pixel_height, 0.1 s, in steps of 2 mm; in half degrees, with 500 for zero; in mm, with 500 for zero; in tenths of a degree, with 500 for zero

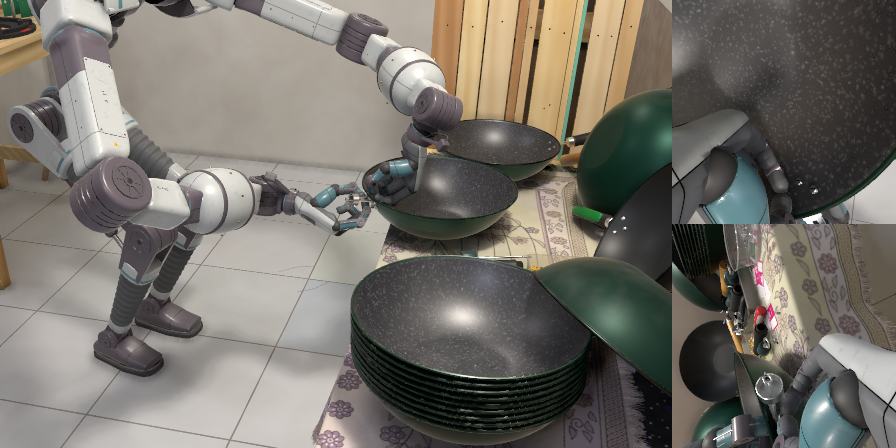R 84 714 1513, 91 -36 21, 41 65 -64, 0, tips 24 47 133, 27 68 135, 9 56 78. L 91 709 1514, -86 47 -17, -37 -83 -42, 0, tips 24 -45 134, 28 -68 136, 9 -55 90. Base. Camera 1347, 1 46 89, 100 -2 0

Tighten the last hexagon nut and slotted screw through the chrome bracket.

R367197317t501505497i500497499m500500500 L369195319t500494498i501504498m500500500 B500500500
